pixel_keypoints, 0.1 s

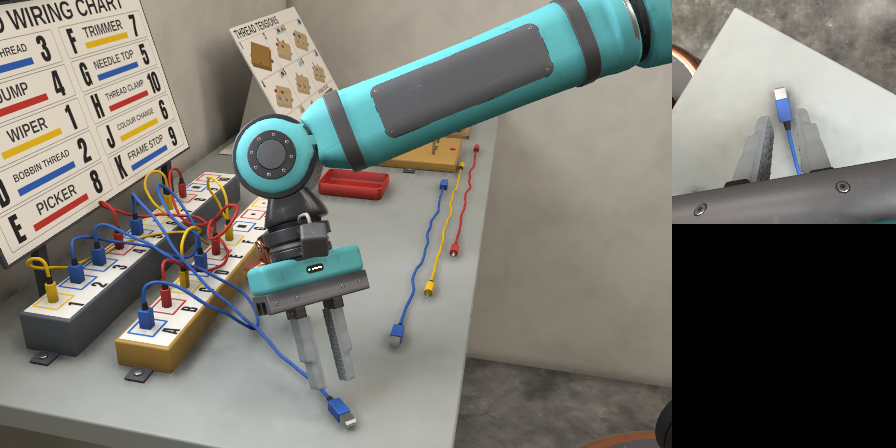R -6 151 675, 24 97 -5, -88 19 -44, 22. Base. Camera 455, 0 -91 -41

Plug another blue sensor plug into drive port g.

R470578503 B500500500
